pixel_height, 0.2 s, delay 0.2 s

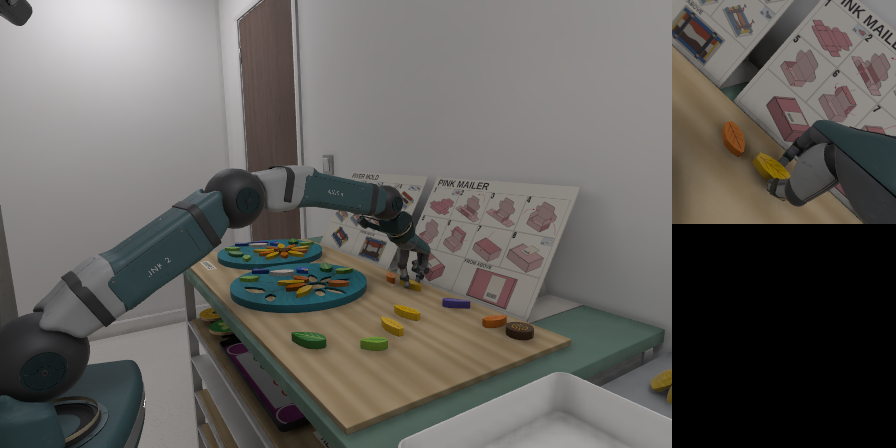R 177 330 1031, -6 100 5, 83 2 56, 9, tips 15 31 124, 16 65 125, 6 44 68. Base. Camera 362, 0 17 98, 100 3 0

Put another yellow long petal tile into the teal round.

R410272054503505502491t500504499i500496499m500500499 B500500500
